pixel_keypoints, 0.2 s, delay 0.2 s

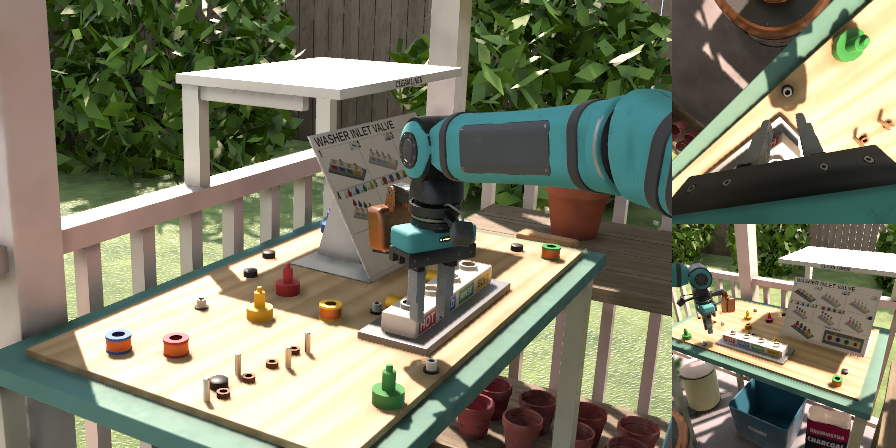R 128 117 1159, -2 96 27, -86 12 -49, 33. Base. Camera 517, 2 -96 -27

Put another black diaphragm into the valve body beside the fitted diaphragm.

R601535483611657483580667483 B500500500
